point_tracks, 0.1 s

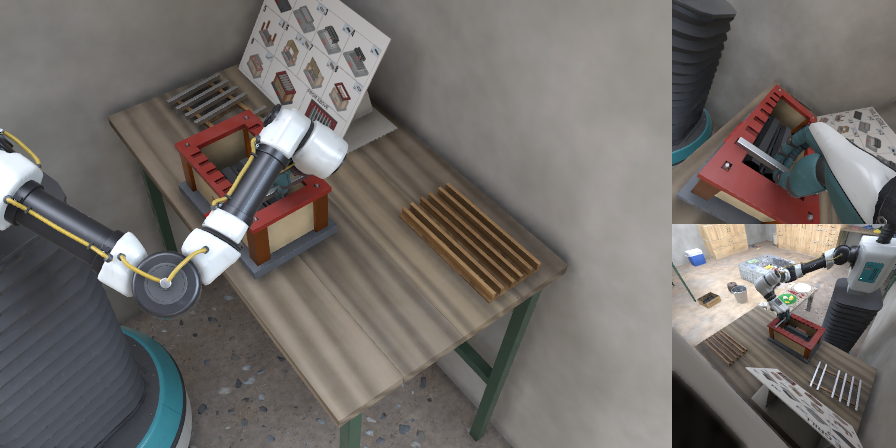R -113 -68 1276, -7 58 82, -61 -67 42, 7, tips 15 36 125, 24 58 126, 6 58 125, -10 42 56, -22 42 51. Base. Camera 1071, 0 -65 -76
0: (274.7, 144.4, 1.178)
1: (279.2, 191.7, 1.270)
2: (271.1, 182.4, 1.282)
3: (0.015, 0.036, 0.125)
4: (0.024, 0.058, 0.126)
5: (0.006, 0.058, 0.125)
6: (-0.010, 0.042, 0.056)
7: (-0.022, 0.042, 0.051)
base: (0.000, 0.000, 0.000)

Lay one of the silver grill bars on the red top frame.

0: (274.7, 144.2, 1.178)
1: (280.0, 192.6, 1.269)
2: (270.2, 181.3, 1.283)
3: (0.015, 0.034, 0.124)
4: (0.024, 0.061, 0.126)
5: (0.006, 0.062, 0.125)
6: (-0.011, 0.042, 0.056)
7: (-0.021, 0.041, 0.051)
